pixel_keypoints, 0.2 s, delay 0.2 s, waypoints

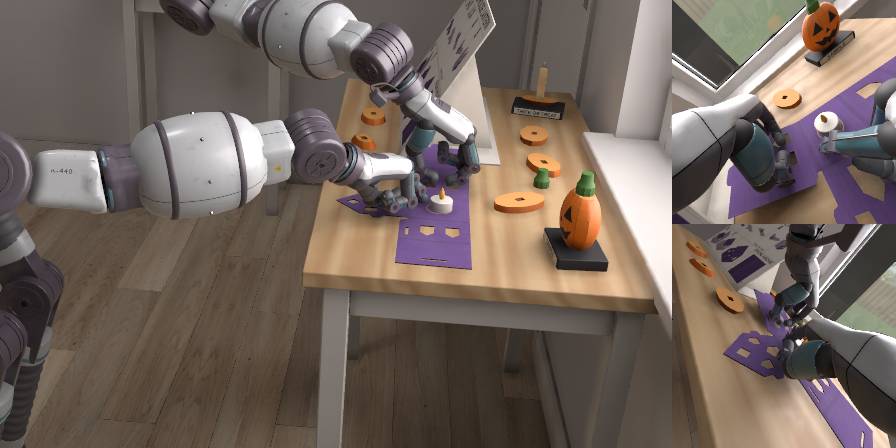R 96 -2 1516, 24 80 55, 77 -51 39, 0, tips 44 96 117, 40 136 150, 8 50 81. L 187 -72 1621, -1 87 49, -99 -6 9, 2, tips 24 -40 134, 27 -71 136, 8 -55 81. Base. Camera 635, 5 -90 -43

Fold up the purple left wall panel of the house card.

R542408502553504501562495501t500501500i500496501m500500501 L611343478601430489611431489t501496498i501505497m500500500 B500500500
